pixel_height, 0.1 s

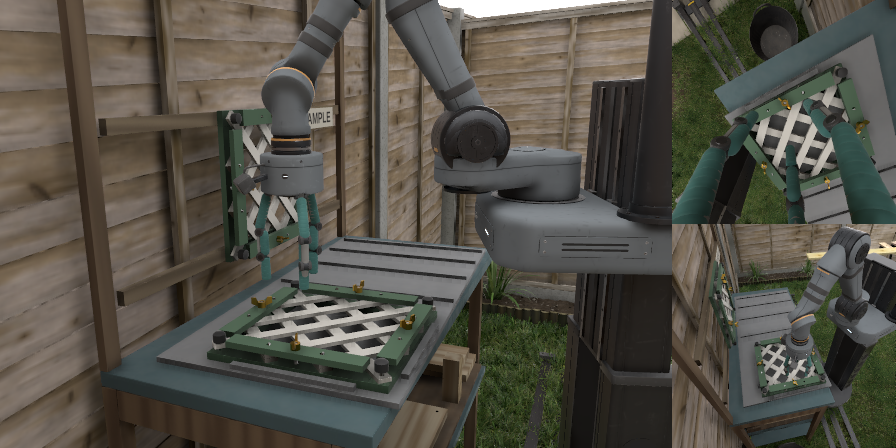R -73 288 901, -1 100 -1, -99 0 14, 80. Base. Camera 476, 0 22 98, 100 1 0

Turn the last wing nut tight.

done
